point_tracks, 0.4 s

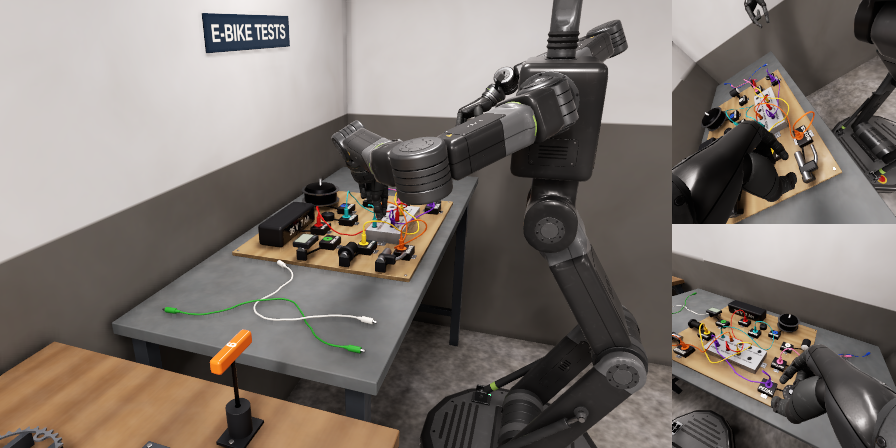R 431 -289 1691, -13 99 -9, -95 -10 31, 11, tips 15 29 125, 15 65 126, 6 44 74, -10 41 66, -21 39 60. L 113 -29 1275, 15 95 26, -33 30 -89, 11, tips 15 -29 124, 15 -65 125, 6 -44 74, -10 -40 66, -21 -39 59. Base. Camera 1421, -2 -94 -35
0: (470.1, 99.7, 1.702)
1: (471.0, 135.3, 1.687)
2: (461.4, 134.8, 1.696)
3: (0.015, 0.029, 0.125)
4: (0.015, 0.065, 0.126)
5: (0.006, 0.044, 0.074)
6: (-0.010, 0.041, 0.066)
7: (-0.021, 0.039, 0.060)
10: (374.5, 163.6, 1.244)
11: (379.0, 213.1, 1.261)
12: (382.2, 209.7, 1.289)
13: (0.015, -0.029, 0.124)
14: (0.015, -0.065, 0.125)
15: (0.006, -0.044, 0.074)
16: (-0.010, -0.040, 0.066)
17: (-0.021, -0.039, 0.059)
base: (0.000, 0.000, 0.000)

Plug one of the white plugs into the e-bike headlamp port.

0: (469.9, 99.8, 1.702)
1: (471.0, 135.3, 1.687)
2: (461.3, 134.9, 1.696)
4: (0.015, 0.066, 0.126)
5: (0.006, 0.044, 0.073)
7: (-0.021, 0.038, 0.059)
10: (366.4, 168.5, 1.214)
11: (369.1, 218.9, 1.237)
12: (366.6, 215.1, 1.266)
13: (0.015, -0.028, 0.124)
15: (0.006, -0.043, 0.074)
17: (-0.021, -0.039, 0.060)
